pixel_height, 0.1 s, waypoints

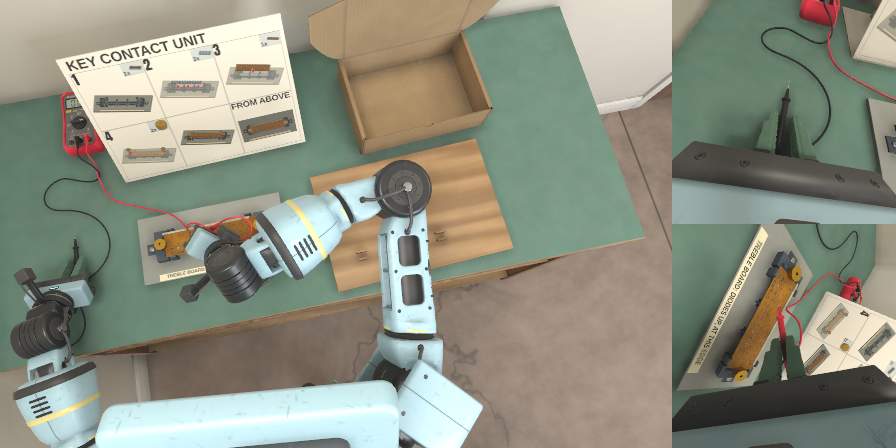R -247 935 211, -43 76 48, -74 -61 30, 8. L -553 1034 169, -14 67 73, 98 1 19, 18. Base. Camera 1049, 1 97 24, 100 -1 0

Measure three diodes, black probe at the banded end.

R206234114500500500492 L074263016500500500482 B500500500
